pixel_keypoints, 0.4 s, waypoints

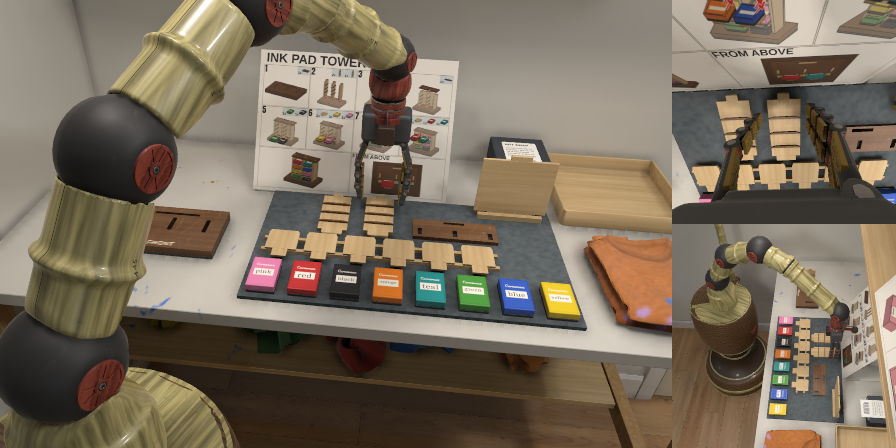R 92 -68 1149, -2 81 58, 99 8 -7, 71. Base. Camera 662, 3 -81 -58

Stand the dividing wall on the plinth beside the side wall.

R548387513527462511559466512 B500500500
